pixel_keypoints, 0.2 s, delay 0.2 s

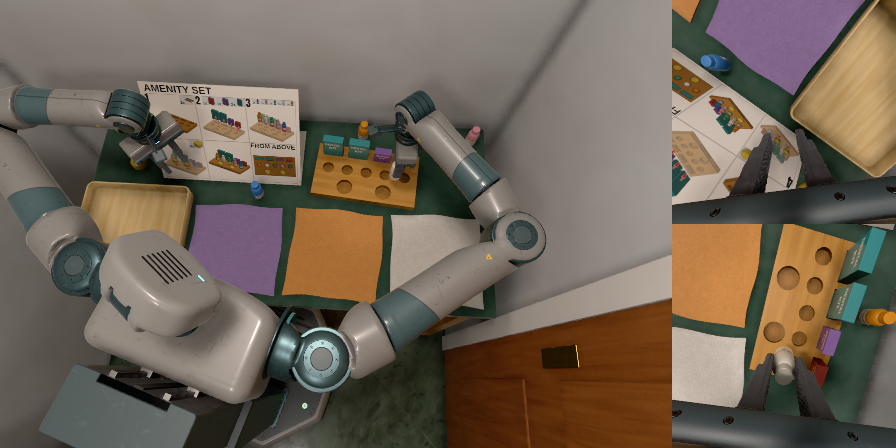R 169 -155 1149, -1 34 94, 4 -94 34, 31. L -424 -160 1096, -2 27 96, -75 64 -19, 36. Base. Camera 1161, 0 -34 -94

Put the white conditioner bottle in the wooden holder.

R550380501547424503542404500 L275364512287401513309386511 B500500500
